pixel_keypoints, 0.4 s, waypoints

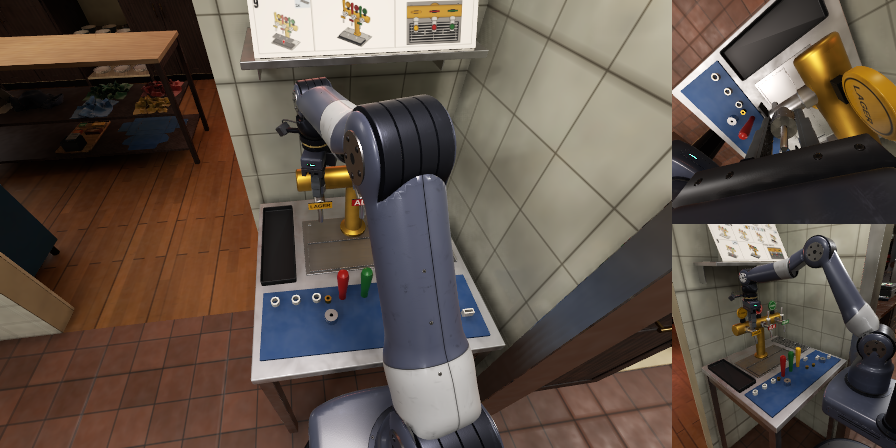R -43 -92 758, 0 68 74, 16 -73 67, 32. Base. Head -8 47. Camera 756, 0 -68 -74

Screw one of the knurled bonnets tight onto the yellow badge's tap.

R480380500474447513489438487 B500500500 E501500
